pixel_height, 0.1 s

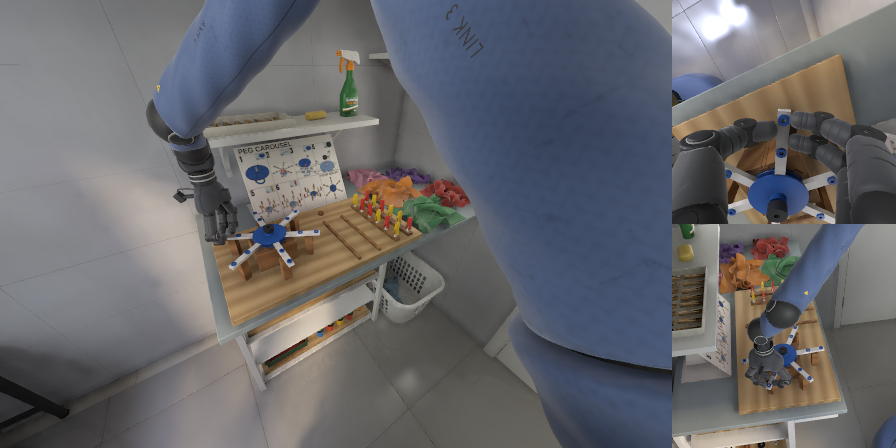R -330 418 528, 2 100 0, -9 1 100, 12, tips 0 -19 159, 15 16 160, -15 16 160. Base. Head -10 35. Camera 516, 0 58 82, 100 0 0

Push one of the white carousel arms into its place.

R225234102500500500513t500494500i500507500m500508500 B500500500 E501500
